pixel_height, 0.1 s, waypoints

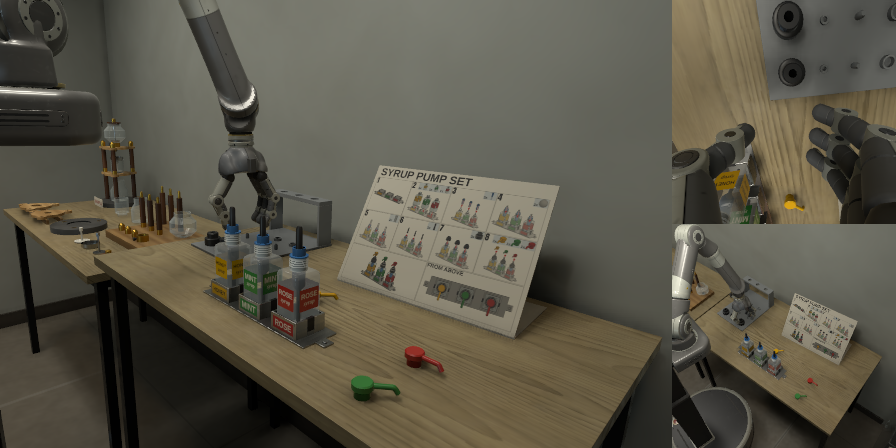R -217 251 1084, 3 100 2, 83 -4 56, 64, tips 0 -47 176, 30 41 178, 0 41 178, -30 41 178. Base. Camera 381, 1 23 97, 100 -3 0

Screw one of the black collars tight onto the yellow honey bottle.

R239226094501474499492t500503500i500501500m500501500r500501500
